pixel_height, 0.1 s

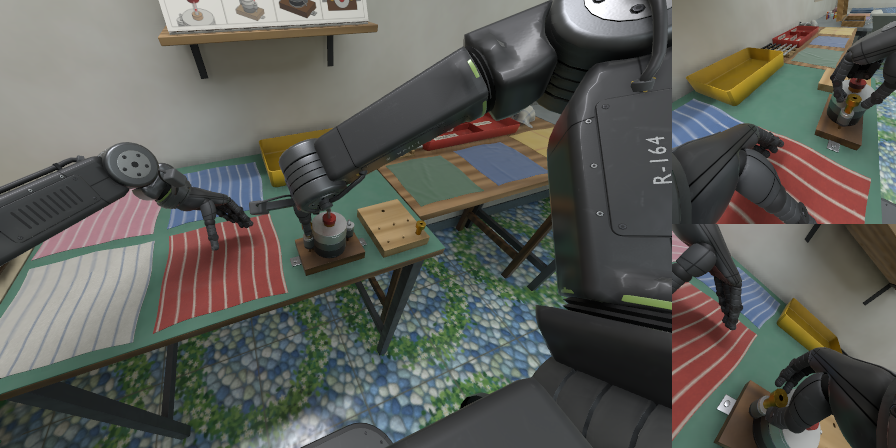R -59 358 356, 1 100 -1, -20 1 98, 24, tips 13 21 105, 20 58 105, 5 58 105, -9 34 53, -18 34 48. L -213 383 354, 39 83 -41, -35 -28 -90, 81, tips 13 10 103, 18 -89 104, 3 -90 105, -11 -90 102, -24 -88 86. Base. Head -20 45. Camera 467, 0 71 71, 100 0 0

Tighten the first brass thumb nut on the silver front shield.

R306223110501441501501t500500500i500500500m500499500r500500501l500500501 L232232084 B500500500 E500500
